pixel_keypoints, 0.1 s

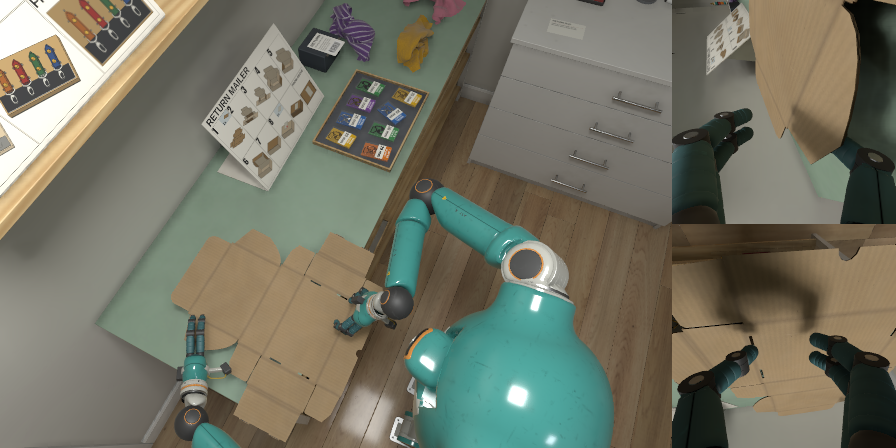R 29 235 1150, -45 26 85, -42 78 -46, 56, tips 0 -38 145, 12 36 146, -12 36 147. L -353 273 1112, -15 -70 70, -12 72 69, 69, tips 0 44 146, 12 -42 146, -12 -42 147. Base. Camera 2032, -5 -43 -90

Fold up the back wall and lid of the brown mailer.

R529606516507591511494631506t500500500i500500500m500500500 L360722500365671502361641498i500500500m500500500 B500500500
